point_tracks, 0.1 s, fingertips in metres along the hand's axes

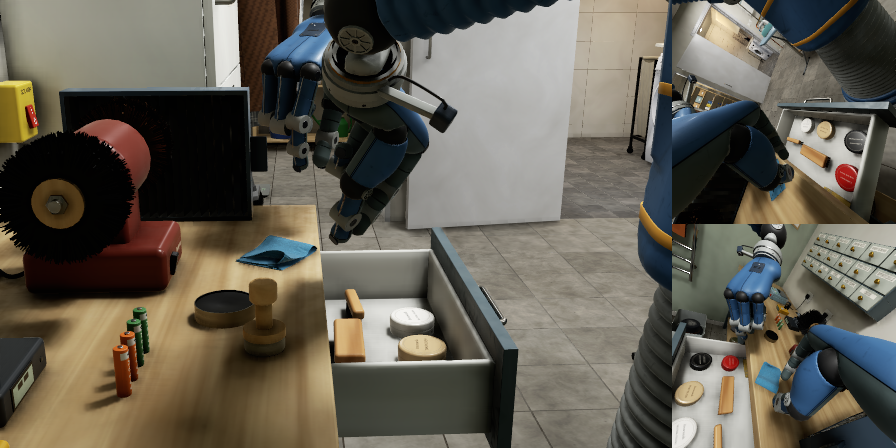R -39 -108 1139, -7 98 19, -50 13 -85, 18, tips 26 44 198, 28 106 200, 11 70 119, -19 65 106. L 21 -3 954, -36 81 46, -50 25 -83, 3, tips 26 -54 198, 29 -96 200, 11 -70 120, -19 -64 107. Camera 1241, 0 -96 -29
0: (315.3, 73.2, 1.116)
1: (316.3, 152.2, 1.155)
2: (303.2, 153.4, 1.123)
3 thumb: (0.026, 0.044, 0.198)
4 index: (0.028, 0.106, 0.200)
5 middle: (0.011, 0.070, 0.119)
6 ring: (-0.019, 0.065, 0.106)
10: (388.0, 140.5, 0.899)
11: (346.8, 223.2, 0.945)
12: (355.5, 218.7, 0.964)
13 thumb: (0.026, -0.054, 0.198)
14 index: (0.029, -0.096, 0.200)
15 middle: (0.011, -0.070, 0.120)
16 ring: (-0.019, -0.064, 0.107)

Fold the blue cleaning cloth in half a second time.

0: (329.6, 62.7, 1.168)
1: (330.6, 138.9, 1.206)
2: (317.5, 139.4, 1.174)
10: (387.1, 139.0, 0.909)
11: (345.8, 220.6, 0.955)
12: (354.5, 216.1, 0.974)
13 thumb: (0.027, -0.053, 0.198)
